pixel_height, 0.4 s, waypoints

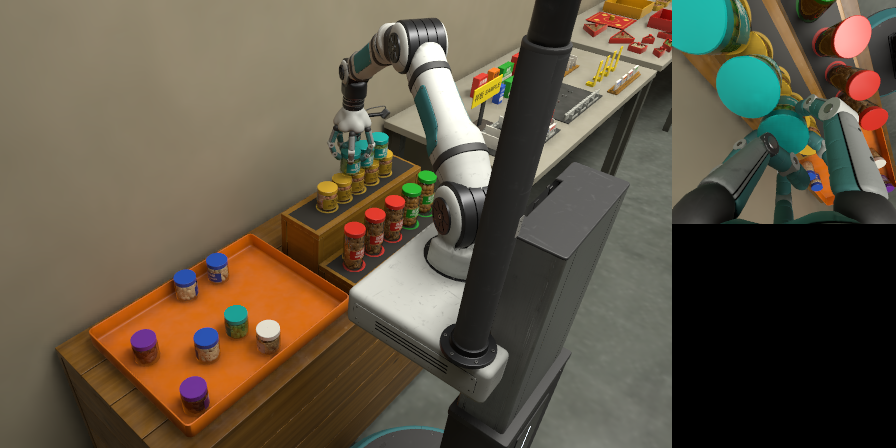R 72 852 1449, 0 100 0, -60 0 -80, 48, tips 0 28 100, 34 -12 148, 21 27 146, -20 27 147, -33 -13 148. Base. Camera 1141, 2 61 79, 100 -4 0

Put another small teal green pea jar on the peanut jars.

R349154284501499500485t500500501i481506493m495493497r506493497l517505493 B500500500
